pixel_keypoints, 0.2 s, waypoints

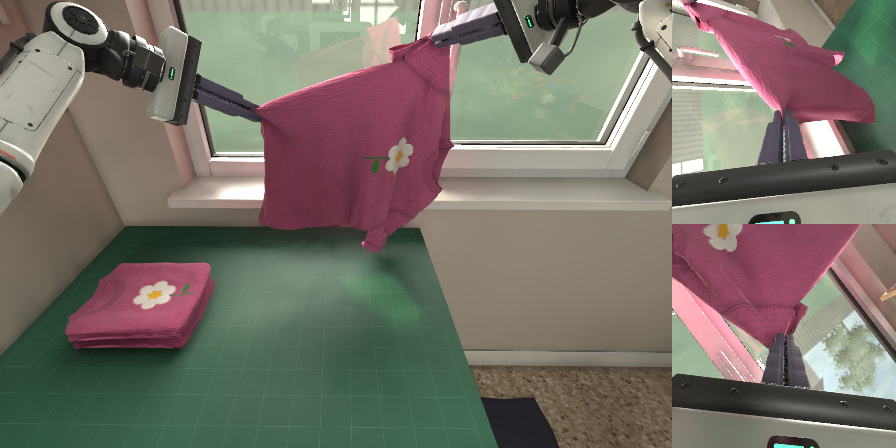R 179 -315 523, -53 -24 82, -67 -46 -57, 3. L -152 -207 582, 69 11 71, -21 98 4, 4. Base. Head 0 35. Camera 1322, 0 -82 -57

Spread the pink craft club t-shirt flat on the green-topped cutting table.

R688247495608283473604272474 L338339481407384475409369474 B500500500 E500499
